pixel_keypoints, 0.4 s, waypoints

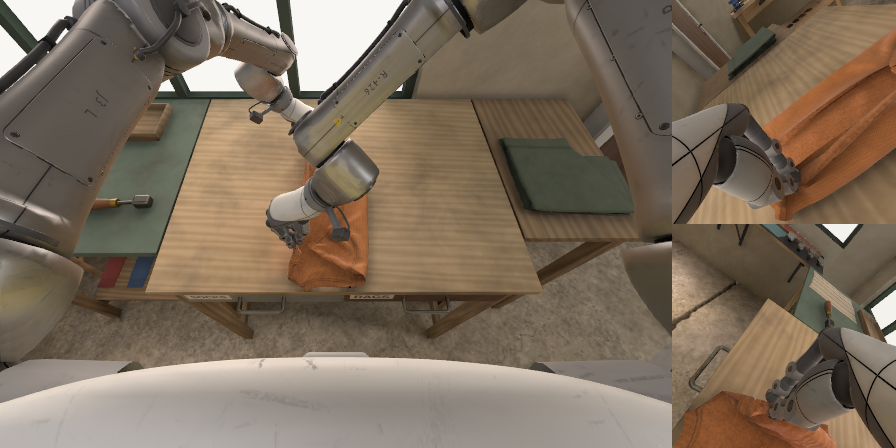R -91 32 613, 0 51 86, -100 -7 3, 0, tips 17 42 136, 28 54 136, 6 54 136, -12 52 131. L -71 -207 806, 0 51 86, -100 -5 3, 0, tips 17 -44 134, 25 -50 134, 5 -53 136, -12 -52 132. Base. Head 0 59. Camera 1447, 0 -51 -86

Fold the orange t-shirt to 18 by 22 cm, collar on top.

R466482518476527515467526515t504535484i493483492m500490495r500500500 L477338507t504471486i495515493m500510495r500500500
